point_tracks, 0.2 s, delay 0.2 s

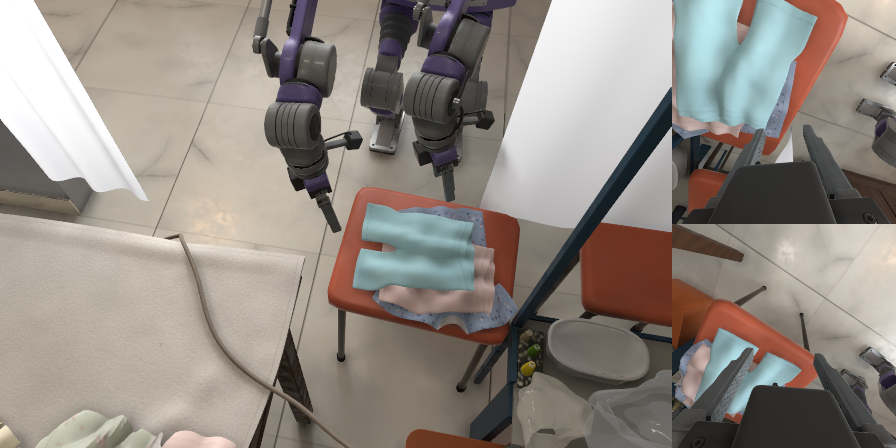R -12 -32 1040, 22 49 84, -25 -81 53, 80. L 203 -77 1047, 24 49 84, -25 -80 54, 50. Camera 1391, -3 -51 -86
0: (312.2, 169.4, 0.939)
1: (335.1, 227.6, 1.014)
2: (322.0, 185.4, 1.067)
10: (437.4, 143.7, 0.946)
11: (436.3, 168.2, 1.065)
12: (449.6, 196.7, 1.028)

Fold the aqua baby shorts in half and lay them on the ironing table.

0: (331.4, 185.8, 0.951)
1: (347.8, 245.1, 1.022)
2: (349.0, 200.3, 1.075)
10: (444.9, 187.6, 0.933)
11: (451.3, 209.9, 1.047)
12: (453.7, 238.8, 1.014)
